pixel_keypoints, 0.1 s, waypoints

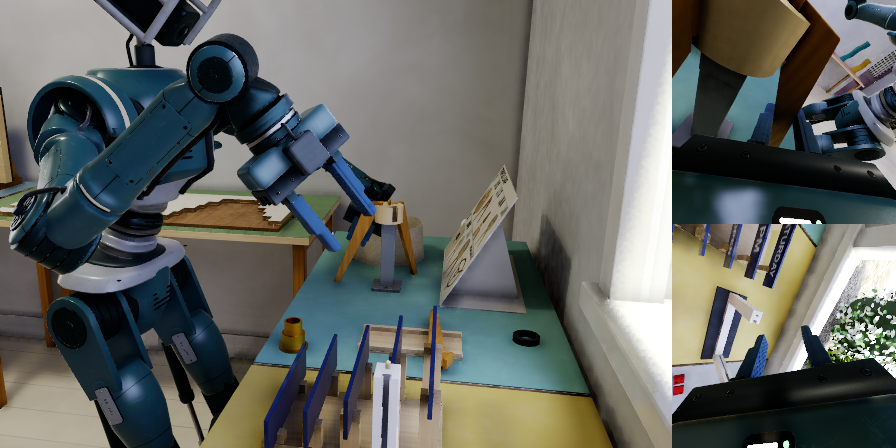R 12 -1 672, 60 74 29, 68 -67 31, 48. L 52 34 1493, -30 53 -79, -90 -43 5, 27. Base. Camera 553, 1 -96 -27

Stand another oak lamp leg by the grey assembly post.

R441370499489528500530467500 L532484501517520501524525501 B500500500
